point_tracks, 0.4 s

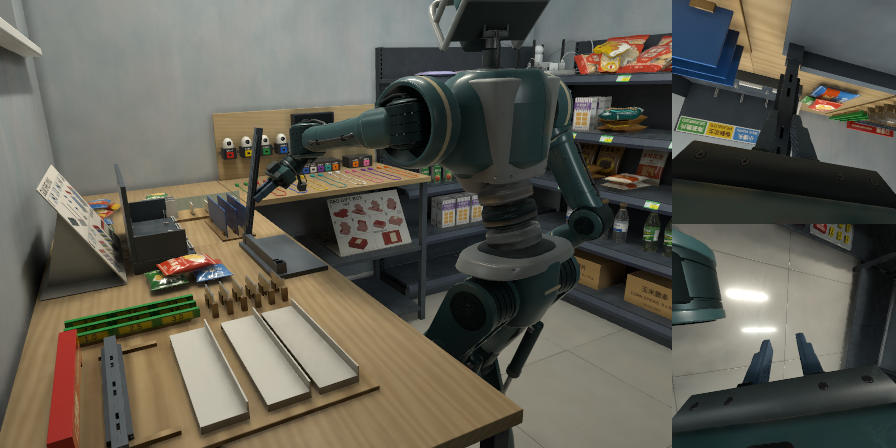R 418 278 1546, -39 78 49, -62 -61 49, 34. L -237 -80 1439, -71 68 -19, 46 24 -86, 19. Base. Camera 1274, -4 -96 -28
0: (485.3, 282.7, 1.487)
1: (471.4, 315.5, 1.533)
2: (458.9, 303.9, 1.559)
10: (285.2, 169.7, 1.462)
11: (258.0, 197.4, 1.422)
12: (253.8, 194.8, 1.456)
base: (0.000, 0.000, 0.000)

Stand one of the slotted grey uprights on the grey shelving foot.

0: (485.3, 282.6, 1.487)
1: (471.4, 315.5, 1.532)
2: (458.9, 303.8, 1.559)
10: (274.8, 166.3, 1.444)
11: (250.4, 197.9, 1.422)
12: (248.4, 196.7, 1.439)
